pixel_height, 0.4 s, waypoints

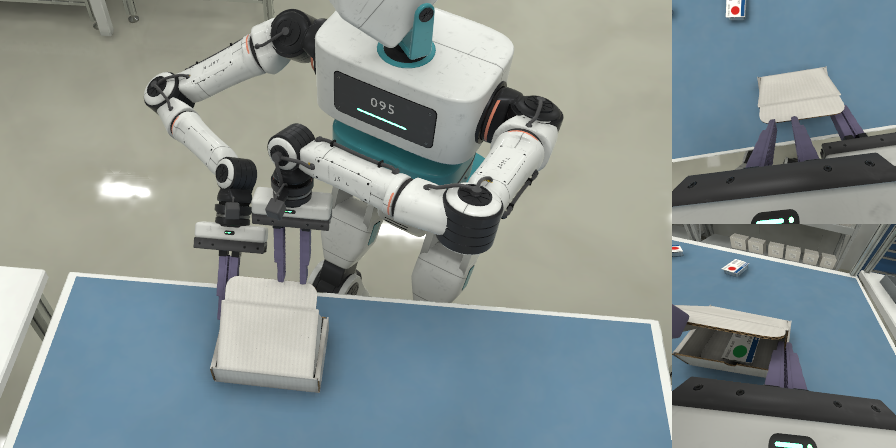R -211 1186 687, -9 63 -77, -100 -3 9, 2. L -83 1094 713, -4 95 -30, -99 0 12, 28. Base. Camera 1270, 0 80 60, 100 1 0

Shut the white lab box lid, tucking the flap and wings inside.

R225312084500500500498 L293278152500500501500 B500500500
